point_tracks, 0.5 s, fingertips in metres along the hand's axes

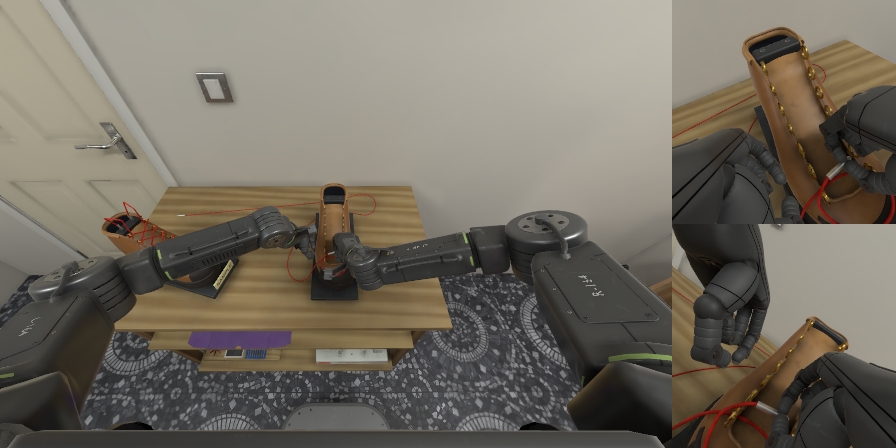R 1 80 708, -23 42 88, -15 -90 40, 0, tips 15 31 90, 17 43 92, 6 37 54, -9 36 48, -18 35 44. L -63 79 691, 38 75 54, 3 58 -82, 6, tips 15 -26 91, 15 -53 92, 6 -36 62, -8 -34 55, -17 -33 50. Base. Head 0 50. Camera 714, 0 -64 -77
0: (346.8, 235.1, 0.603)
1: (335.9, 254.5, 0.704)
2: (334.8, 247.9, 0.712)
3 thumb: (0.015, 0.031, 0.090)
4 index: (0.017, 0.043, 0.092)
5 middle: (0.006, 0.037, 0.054)
6 ring: (-0.009, 0.036, 0.048)
7 little: (-0.018, 0.035, 0.044)
10: (292.0, 218.6, 0.626)
11: (312.1, 254.6, 0.680)
12: (312.6, 248.2, 0.702)
13 thumb: (0.015, -0.026, 0.091)
14 index: (0.015, -0.053, 0.092)
15 middle: (0.006, -0.036, 0.062)
16 ring: (-0.008, -0.034, 0.055)
17 little: (-0.017, -0.033, 0.050)
base: (0.000, 0.000, 0.000)
head: (0.001, 0.874)

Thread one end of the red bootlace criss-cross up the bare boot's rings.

0: (347.4, 236.6, 0.606)
1: (336.5, 255.7, 0.707)
2: (335.4, 249.0, 0.715)
3 thumb: (0.016, 0.035, 0.088)
4 index: (0.016, 0.040, 0.089)
14 index: (0.015, -0.052, 0.092)
15 middle: (0.006, -0.037, 0.062)
17 little: (-0.017, -0.033, 0.051)
head: (-0.001, 0.873)
